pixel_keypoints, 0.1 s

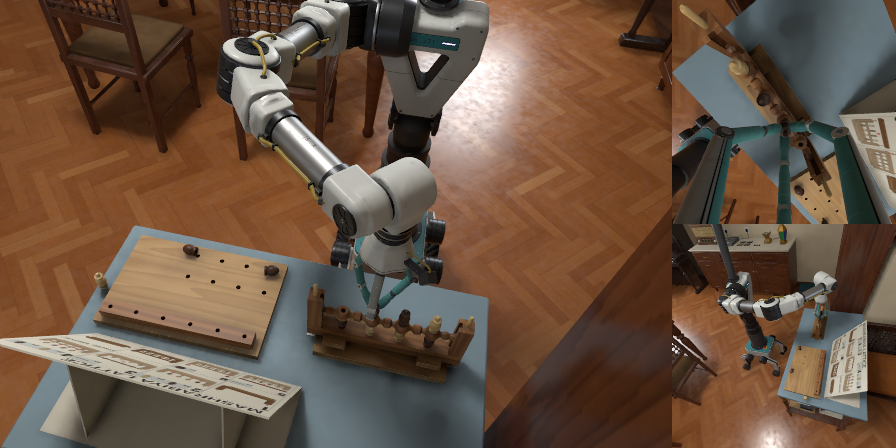R 70 145 936, -7 66 75, -97 12 -20, 9, tips 0 -10 198, 12 7 199, -7 5 199. Base. Camera 1758, 5 -63 -77

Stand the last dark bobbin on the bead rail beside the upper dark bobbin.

R547561503542619502532622504t501508497i486490494m509498497 B500500500
